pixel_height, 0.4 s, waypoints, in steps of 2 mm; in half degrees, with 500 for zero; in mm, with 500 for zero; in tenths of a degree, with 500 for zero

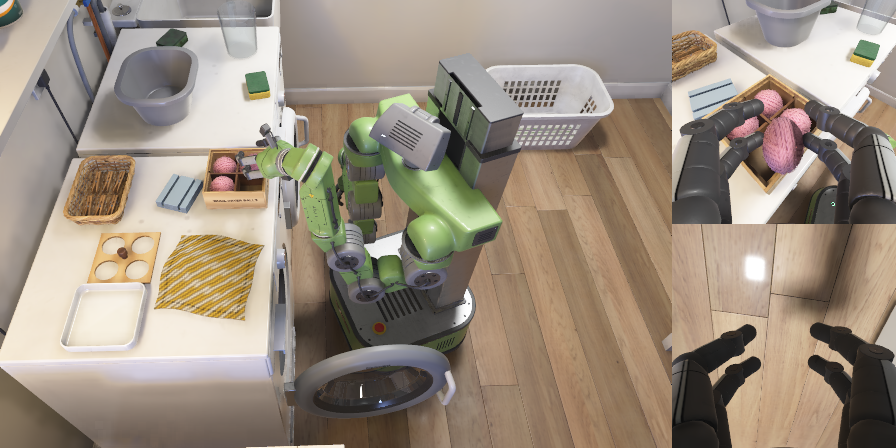R 56 1706 1442, -1 100 3, -98 0 -20, 50, tips 18 -33 146, 18 33 147, -18 33 147, -18 -33 146. L -195 925 917, -59 51 63, 73 -1 69, 38, tips 18 27 147, 18 -27 146, -18 -27 146, -18 27 146. Base. Camera 1914, 0 79 61, 100 0 0

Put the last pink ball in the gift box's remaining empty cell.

R348198104500500500501t500500500i500500500m500500500r500499501 L244157494497494499501t500501500i500500500m500512497r500489498
